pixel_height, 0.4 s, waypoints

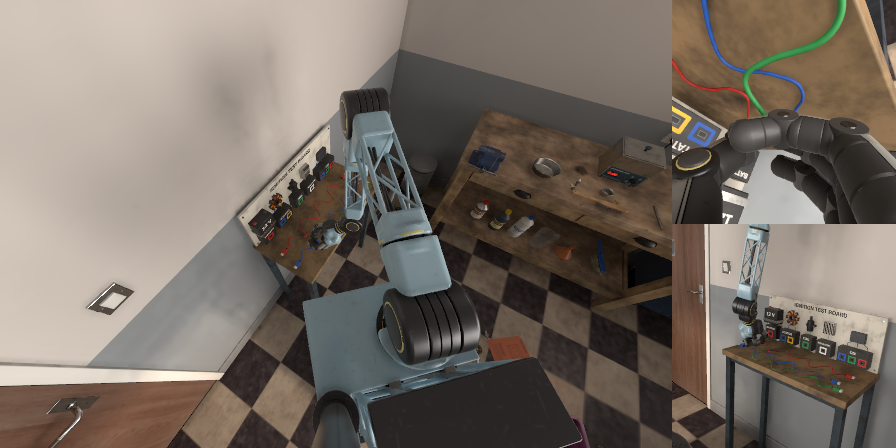R -99 1073 560, -63 77 4, 26 26 -93, 11, tips 0 -31 180, 30 -25 126, 0 3 171, -30 -2 169. Base. Head -13 58. Camera 1140, 0 85 52, 100 0 0

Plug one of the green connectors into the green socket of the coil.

R314222077498552498489t500517496i500500500m500483491r500500500
